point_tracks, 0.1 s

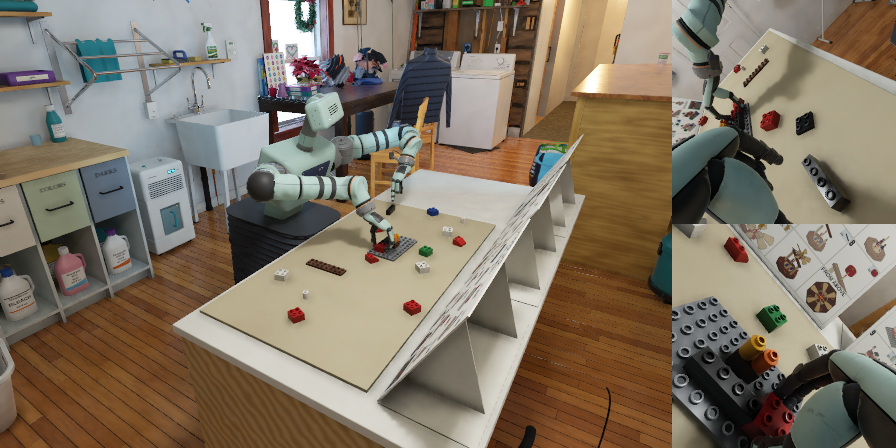R 144 69 1351, 1 92 40, 81 23 -54, 30, tips 13 16 104, 20 59 105, 6 59 105. L 235 -111 1642, 2 91 41, 46 -37 81, 55, tips 13 7 104, 13 -85 105, 5 -37 62. Base. Camera 1459, -2 -91 -41
0: (381.9, 209.4, 1.303)
1: (373.8, 242.7, 1.364)
2: (387.5, 246.8, 1.337)
3: (0.013, 0.016, 0.104)
4: (0.020, 0.059, 0.105)
5: (0.006, 0.059, 0.105)
10: (397.3, 163.8, 1.593)
11: (399.4, 191.0, 1.672)
12: (392.7, 197.2, 1.612)
13: (0.013, 0.007, 0.104)
14: (0.013, -0.085, 0.105)
15: (0.005, -0.037, 0.062)
base: (0.000, 0.000, 0.000)

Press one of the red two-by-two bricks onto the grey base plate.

0: (381.8, 208.8, 1.301)
1: (373.2, 242.0, 1.364)
2: (387.9, 246.3, 1.335)
3: (0.013, 0.014, 0.104)
4: (0.020, 0.062, 0.105)
5: (0.006, 0.061, 0.105)
10: (397.2, 163.7, 1.593)
11: (399.3, 190.9, 1.672)
12: (392.7, 197.1, 1.612)
13: (0.013, 0.006, 0.104)
14: (0.013, -0.086, 0.105)
15: (0.005, -0.036, 0.062)
